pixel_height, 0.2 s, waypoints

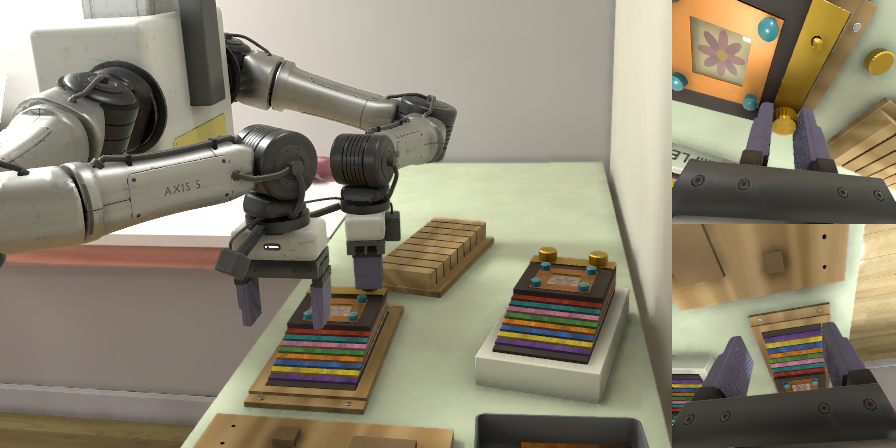R -80 379 876, 0 100 0, -97 0 23, 70. L 19 449 1148, 0 100 0, 7 0 100, 24. Base. Camera 524, -2 30 95, 100 6 0

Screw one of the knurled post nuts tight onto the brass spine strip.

R285310145 L368276074500559500476
